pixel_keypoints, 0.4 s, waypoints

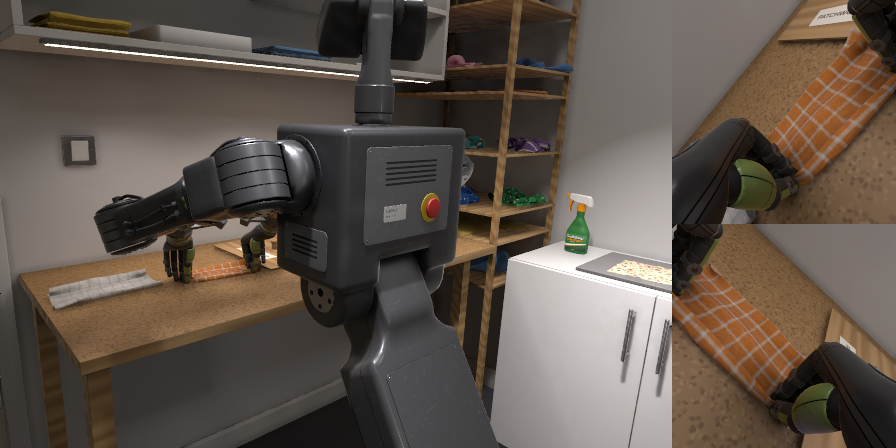R -242 126 1405, -4 97 22, -72 -18 67, 0, tips 16 40 125, 21 52 126, 2 47 125, -12 47 122, -28 49 110. L -401 143 1309, -3 97 23, 31 23 -92, 0, tips 16 -40 125, 21 -52 126, 4 -49 125, -12 -47 122, -28 -49 110. Base. Camera 453, 3 -98 -22

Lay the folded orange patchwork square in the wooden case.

R416501501418563501414560501t504538480i498477489m502492495r500501500l500500500 L348512500350578499350574499t504463480i498523489m500509495r500500500l500500500 B500500500
